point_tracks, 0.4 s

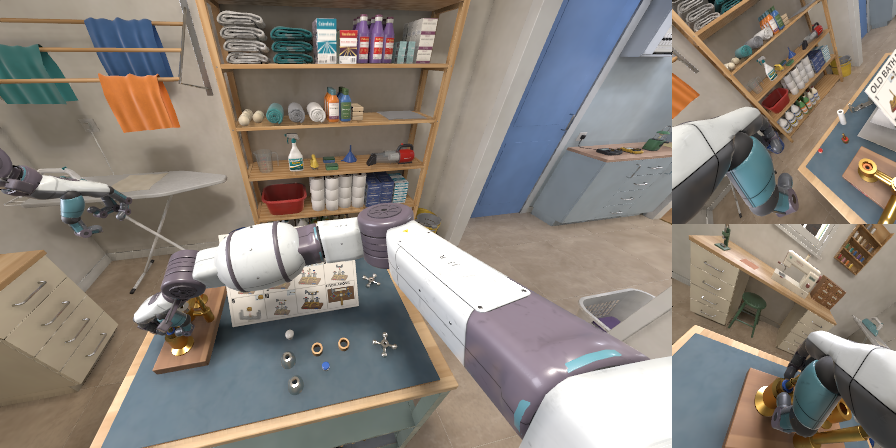R -443 296 611, -1 80 60, -100 -4 5, 12, tips 24 35 134, 26 80 136, 9 54 93. L -619 5 616, 0 81 59, -22 57 -79, 24, tips 24 -28 133, 25 -89 135, 9 -54 92. Base. Camera 708, 0 -81 -59
0: (151.3, 305.8, 0.539)
1: (178.2, 331.8, 0.610)
2: (166.9, 331.1, 0.612)
3: (0.024, 0.035, 0.134)
4: (0.026, 0.080, 0.136)
5: (0.009, 0.054, 0.093)
10: (80.7, 185.2, 0.546)
11: (101.5, 229.6, 0.599)
12: (117.7, 220.4, 0.633)
13: (0.024, -0.028, 0.133)
14: (0.025, -0.089, 0.135)
15: (0.009, -0.054, 0.092)
base: (0.000, 0.000, 0.000)

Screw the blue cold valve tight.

0: (152.2, 305.2, 0.541)
1: (175.5, 332.8, 0.608)
2: (170.5, 330.0, 0.615)
3: (0.025, 0.045, 0.129)
4: (0.028, 0.068, 0.130)
5: (0.009, 0.053, 0.089)
10: (80.4, 185.2, 0.545)
11: (101.2, 229.6, 0.598)
12: (117.5, 220.4, 0.633)
